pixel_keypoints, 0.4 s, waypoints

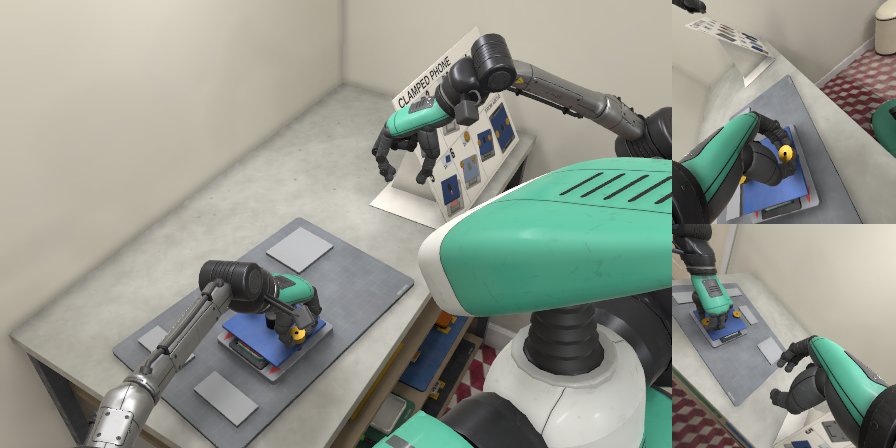R 111 -80 946, 0 77 64, -96 -19 23, 34, tips 15 22 124, 24 71 125, 6 72 125, -10 41 66, -21 39 60. L -62 174 942, 0 78 63, -57 52 -64, 21, tips 16 -29 124, 24 -65 125, 6 -66 125, -10 -40 60, -21 -40 55. Base. Camera 795, -1 -77 -64

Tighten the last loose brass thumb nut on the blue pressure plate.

R574324501584427501554419500t500499500l500500500 L455582500451663514468660488t500489497i499503499m500505498r500500498l500499497 B500500500
